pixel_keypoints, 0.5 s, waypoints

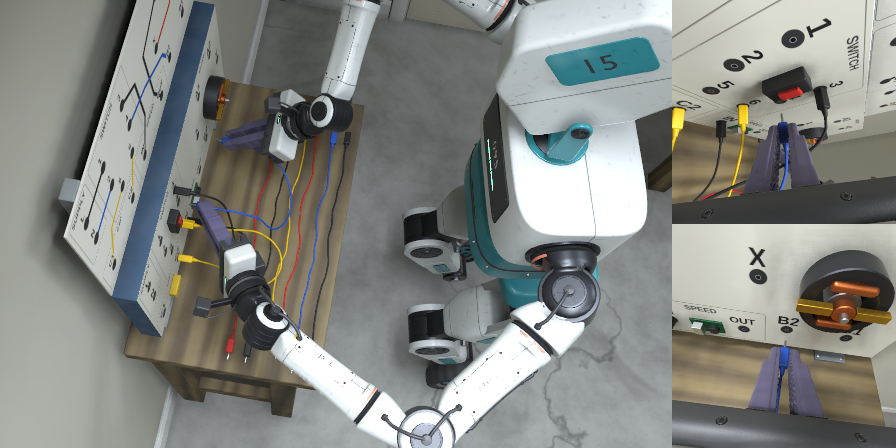R -206 -167 1494, -76 11 64, 16 -92 35, 12. L -230 -21 1334, -46 -71 53, 12 -64 -76, 12. Camera 1464, 7 -35 -93

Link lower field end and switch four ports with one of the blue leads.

R429354500387377501388364498 L385552500359473503360483496
